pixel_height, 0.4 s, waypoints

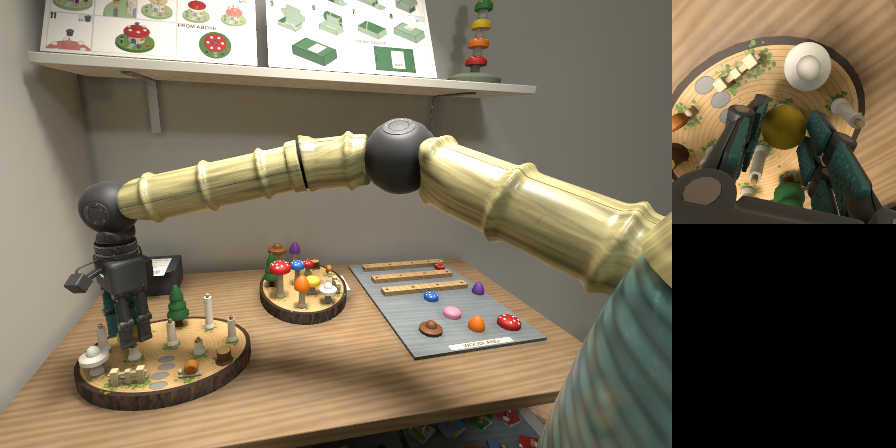R -367 386 562, 0 100 0, -78 0 63, 41. Base. Camera 480, 1 29 96, 100 -4 0

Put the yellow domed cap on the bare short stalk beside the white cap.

R130332086500500500490 B500500500
